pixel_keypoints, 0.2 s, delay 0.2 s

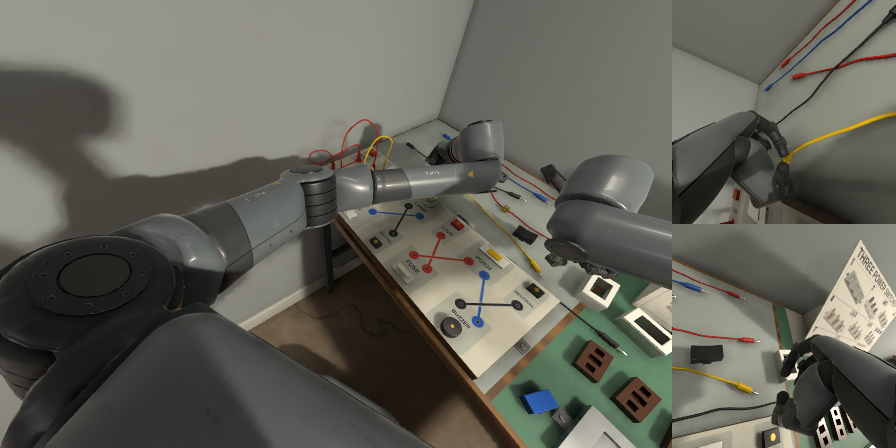R 438 77 481, -3 65 76, 100 6 -1, 10, tips 17 28 108, 26 65 109, 6 44 75, -13 40 67. L 264 -131 710, -34 49 80, -35 73 -59, 0, tips 17 -35 108, 25 -57 109, 6 -45 64, -14 -42 56. Base. Head 28 52. Camera 1332, -2 -61 -79

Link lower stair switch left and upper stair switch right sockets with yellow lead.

R785497501720558501739560501t500500500i500500500m500500501r500501500 L618361487596425472597419475t501496499i500505497m500500500r500500500 B500500500
